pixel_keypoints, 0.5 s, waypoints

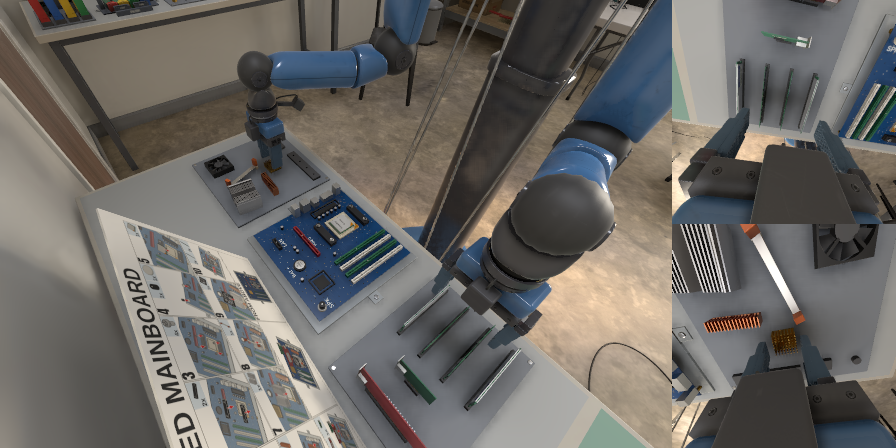R -171 -176 797, -3 62 78, -62 -62 47, 46. L 199 129 452, -3 62 78, -62 -63 47, 94. Base. Camera 556, 3 -62 -78

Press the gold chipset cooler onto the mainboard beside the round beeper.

R429349520 L668568500 B500500500
